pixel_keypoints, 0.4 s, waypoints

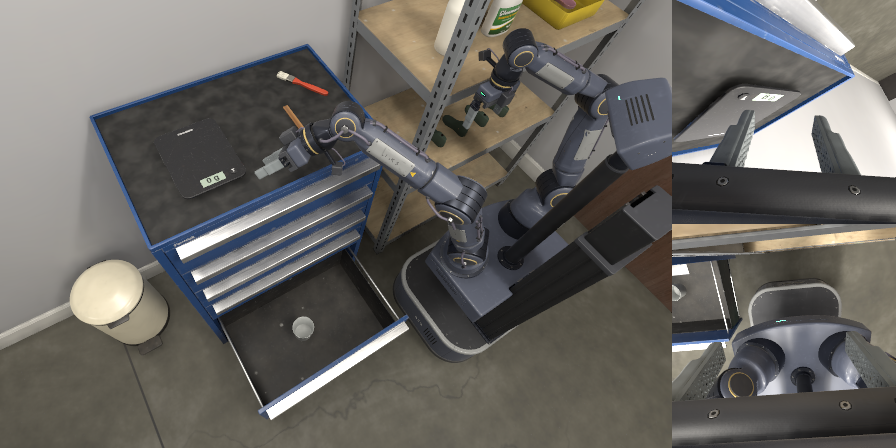R 423 -310 1128, -7 49 87, 84 -43 32, 110. L -163 -132 905, -84 37 40, -14 57 -81, 52. Camera 1795, 8 -49 -87

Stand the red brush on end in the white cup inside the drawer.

R663289500628350500660327500 L497319565454358588464338574
